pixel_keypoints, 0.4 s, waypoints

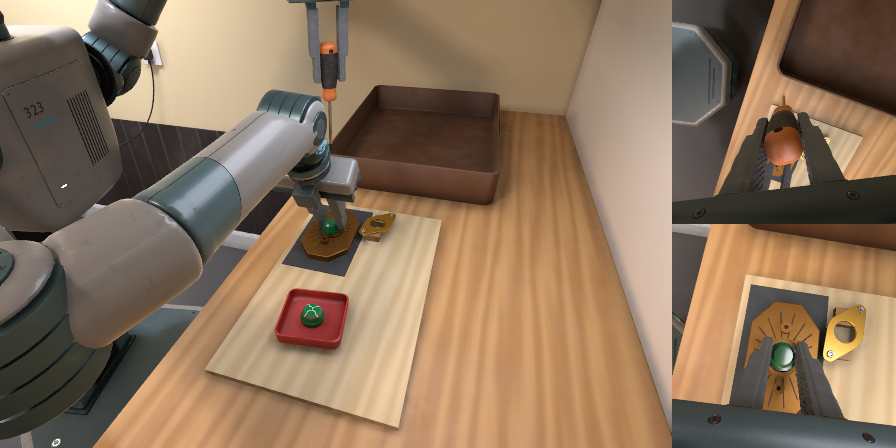R -8 -10 721, 18 43 88, 95 16 -27, 27. L -12 -269 734, 2 81 58, 98 -12 14, 33. Base. Camera 1256, -2 -81 -58

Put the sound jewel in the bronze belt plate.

R479439501479487503511496498 L490163500497275497487276503 B500500500
